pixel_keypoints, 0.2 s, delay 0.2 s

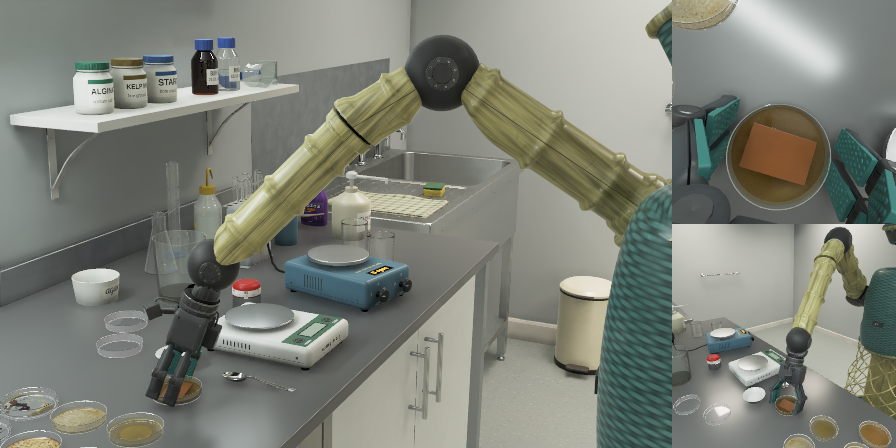R -284 273 1515, -36 89 27, 11 -25 96, 87. Camera 671, 1 -97 -25

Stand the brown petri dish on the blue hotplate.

R357646500325754502343717498
